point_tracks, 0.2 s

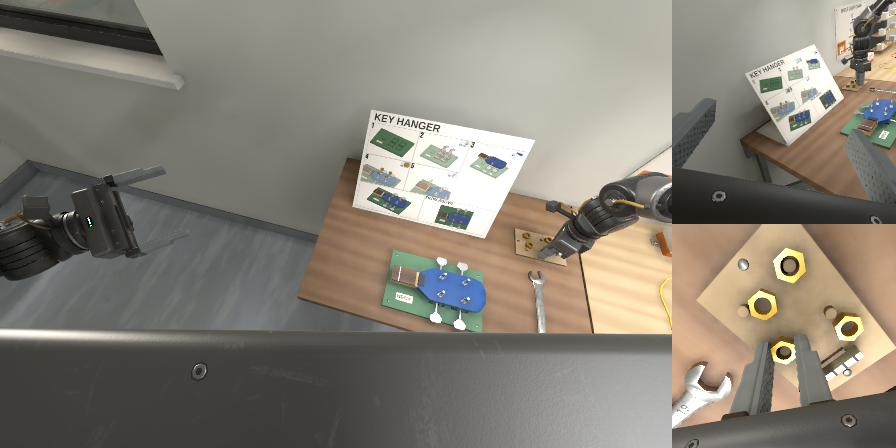R 614 81 785, 0 50 87, 72 -60 35, 19. L -292 -38 469, 89 -36 29, 40 91 -7, 110. Base. Camera 744, 0 -50 -87
0: (576.8, 231.4, 0.681)
1: (541.6, 255.0, 0.778)
2: (547.6, 246.5, 0.792)
10: (88.8, 226.7, 0.434)
11: (181.1, 235.6, 0.464)
12: (154.8, 168.1, 0.474)
base: (0.000, 0.000, 0.000)

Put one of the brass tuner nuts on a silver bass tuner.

0: (576.8, 231.5, 0.681)
1: (543.0, 252.9, 0.782)
2: (546.1, 248.5, 0.789)
10: (88.7, 226.7, 0.434)
11: (181.0, 235.6, 0.464)
12: (154.7, 168.1, 0.474)
